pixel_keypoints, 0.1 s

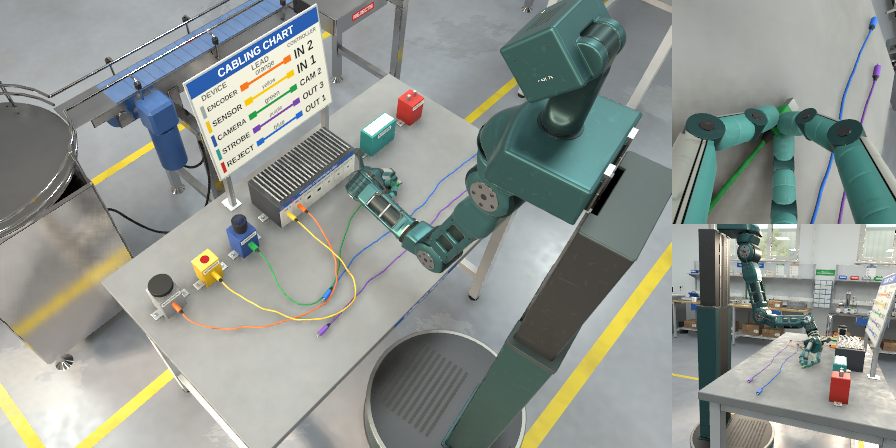R 165 -119 1664, 66 -4 75, 74 22 -64, 4, tips 0 -14 152, 3 1 149, -13 7 152. Base. Camera 1311, 0 -58 -82

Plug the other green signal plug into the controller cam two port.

R529439503550439504559442501t500529481i510506505m535480470 B500500500
